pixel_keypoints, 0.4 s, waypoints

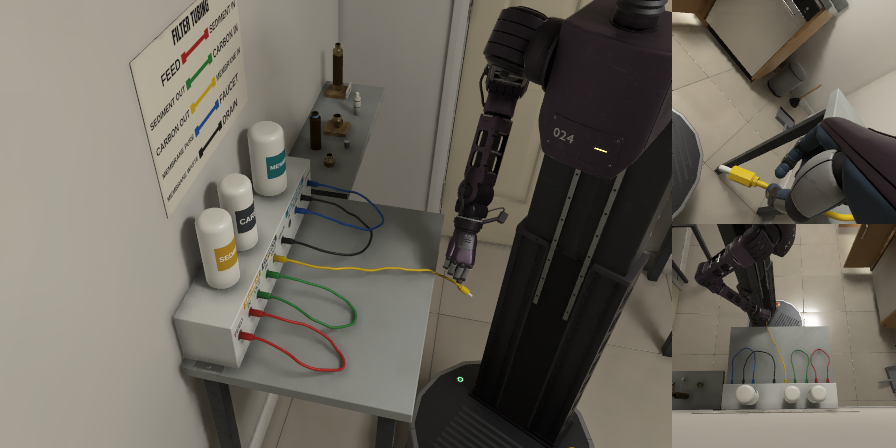R 287 123 1417, -13 73 67, -18 65 -74, 1, tips 13 30 102, 14 50 103, 6 36 62, -8 34 55, -18 33 49. Base. Camera 1851, 0 -75 -67

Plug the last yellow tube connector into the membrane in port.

R640541514626585517625600511t499492503i499507503m499500501r500500501l500500501 B500500500
